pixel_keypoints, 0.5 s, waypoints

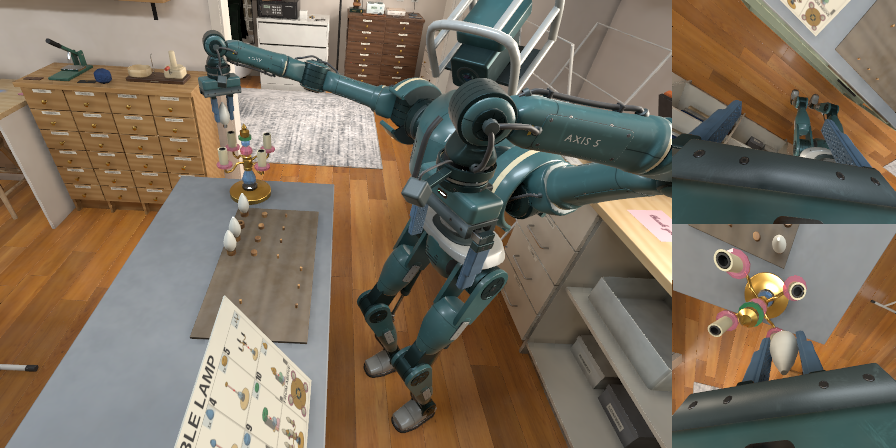R -347 -333 1168, -6 79 61, -83 30 -47, 33. L 150 40 548, -6 78 62, -40 -58 71, 110. Base. Camera 763, 5 -78 -62

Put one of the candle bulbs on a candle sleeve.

R388281553395337543390338555 L623434500 B500500500
